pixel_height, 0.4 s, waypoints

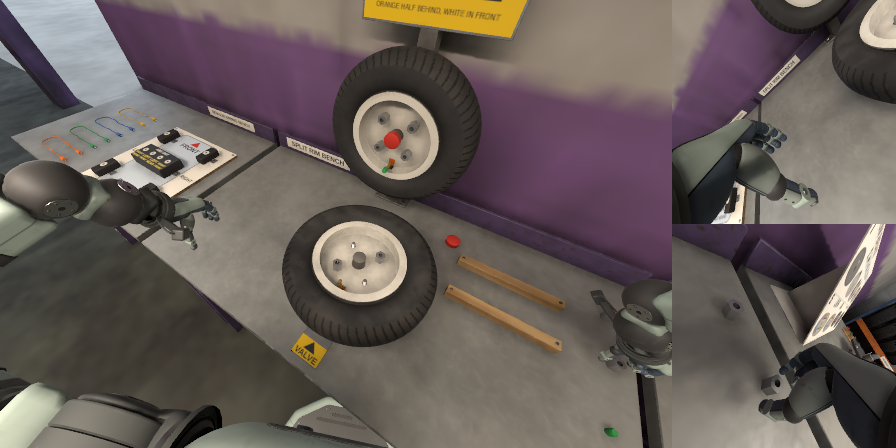R 611 606 127, 1 100 -1, 98 -2 -22, 26, tips 12 12 105, 13 66 106, 5 36 62, -9 33 55. L -296 438 354, -1 100 -1, -22 -1 -98, 70, tips 13 2 105, 18 -81 105, 3 -81 105, -10 -81 102. Base. Camera 636, 0 76 65, 100 0 0

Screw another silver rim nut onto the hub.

R614361019501500500501t500500500i501500500m500500500r500500500 L203230198500500500499t500500500i500501501m500501500 B500500500
